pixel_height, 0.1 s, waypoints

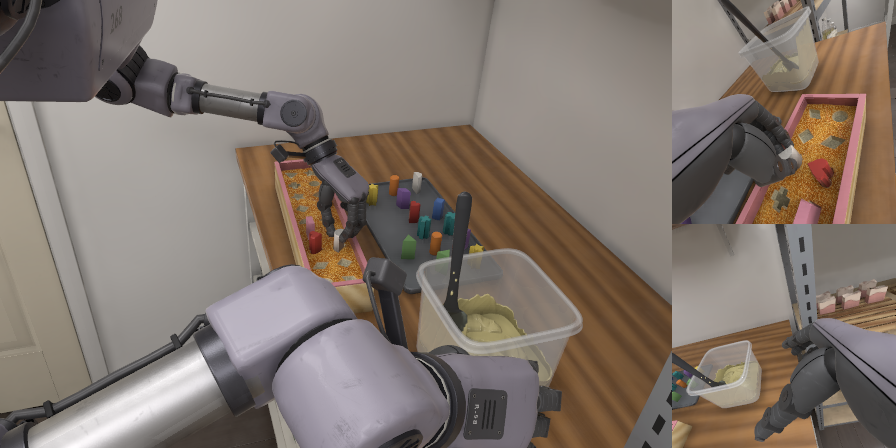R 127 401 359, 2 68 73, 99 7 -9, 96, tips 15 -12 123, 26 105 124, 5 106 125, -16 106 122, -40 102 103. L 22 613 876, -5 99 -15, -86 4 52, 10, tips 15 -32 124, 21 -58 125, 5 -55 126, -12 -43 55, -28 -40 51. Base. Camera 698, 1 56 83, 100 -3 0

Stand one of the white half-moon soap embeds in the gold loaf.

R465372296499500499500t500500500 L338232085500500500490t500499500i500500500m500500500r500501500l500500500 B500500500
